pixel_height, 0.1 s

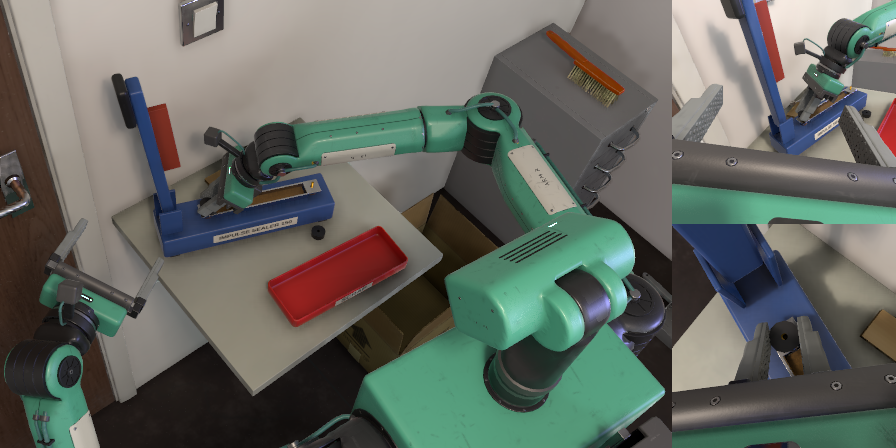R -103 1121 851, -58 81 2, 2 -1 100, 26. L -201 923 606, 28 7 96, 91 31 -28, 110. Base. Camera 1216, 10 80 59, 99 -12 0

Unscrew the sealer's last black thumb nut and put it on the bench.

R206201095499463500490 L118247293500500500500 B500500500
